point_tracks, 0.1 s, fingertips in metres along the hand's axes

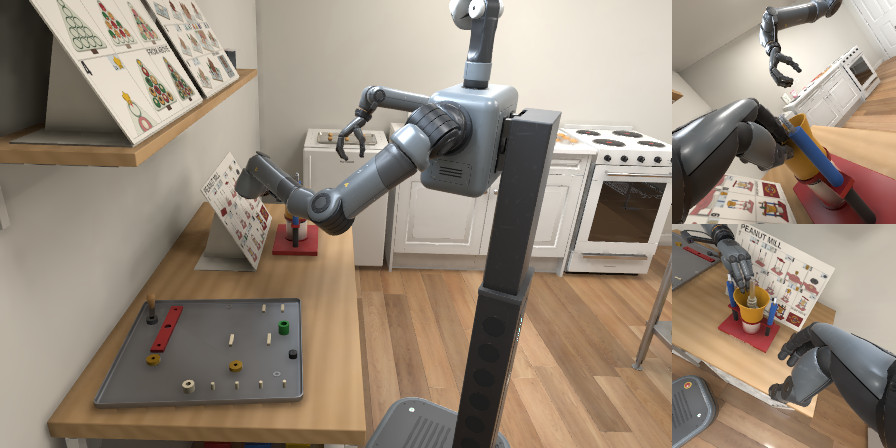R 63 -249 1754, 18 97 13, -98 18 4, 40, tips 17 18 124, 26 75 125, 6 75 124, -15 75 121. L -153 -85 1585, 20 55 81, -39 80 -45, 0, tips 17 -40 123, 24 -53 125, 6 -53 124, -14 -42 56. Base. Camera 739, 3 -92 -40
0: (346.4, 121.0, 1.738)
1: (360.6, 152.6, 1.753)
2: (344.3, 155.7, 1.755)
3 thumb: (0.017, 0.018, 0.124)
4 index: (0.026, 0.075, 0.125)
5 middle: (0.006, 0.075, 0.124)
6 ring: (-0.015, 0.075, 0.121)
10: (277.3, 173.6, 1.488)
11: (287.0, 199.3, 1.581)
12: (289.6, 194.6, 1.590)
13 thumb: (0.017, -0.040, 0.123)
14 index: (0.024, -0.053, 0.125)
15 middle: (0.006, -0.053, 0.124)
16 ring: (-0.014, -0.042, 0.056)
base: (0.000, 0.000, 0.000)

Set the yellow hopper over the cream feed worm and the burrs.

0: (346.5, 120.9, 1.738)
1: (360.6, 152.6, 1.752)
2: (344.3, 155.7, 1.755)
5 middle: (0.006, 0.074, 0.124)
6 ring: (-0.015, 0.076, 0.121)
10: (277.4, 173.7, 1.488)
11: (287.0, 199.4, 1.581)
12: (289.7, 194.6, 1.590)
13 thumb: (0.017, -0.039, 0.123)
14 index: (0.024, -0.055, 0.125)
15 middle: (0.006, -0.055, 0.124)
16 ring: (-0.013, -0.043, 0.056)
